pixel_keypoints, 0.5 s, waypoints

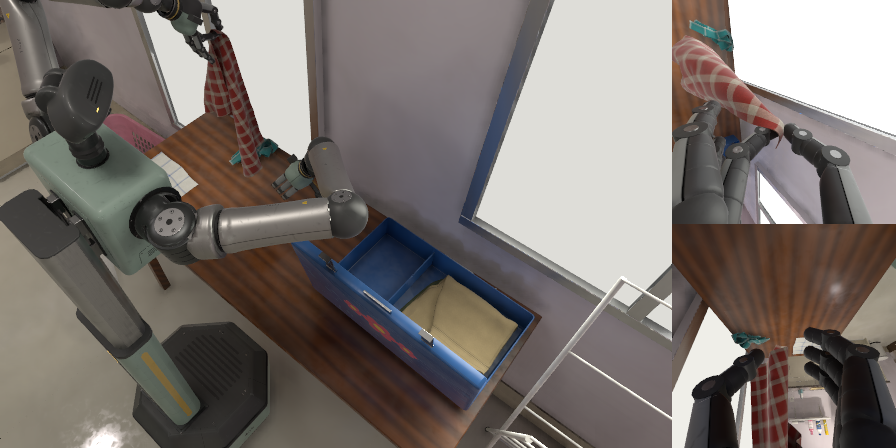R -145 -125 1545, -43 21 88, -64 61 -46, 45, tips 0 -32 145, 23 31 146, 0 31 146, -23 31 146. L -318 -517 1332, 48 -1 88, 45 -86 -25, 0, tips 0 8 145, 23 -77 146, 0 -7 148, -23 -78 145. Base. Camera 1452, 0 -60 -80

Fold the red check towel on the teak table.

R468422499459431498447447500t500500500i500500500m500500500r500500500 L348185497383204498380215498t500485493i500500500m500524487r500500500 B500500500
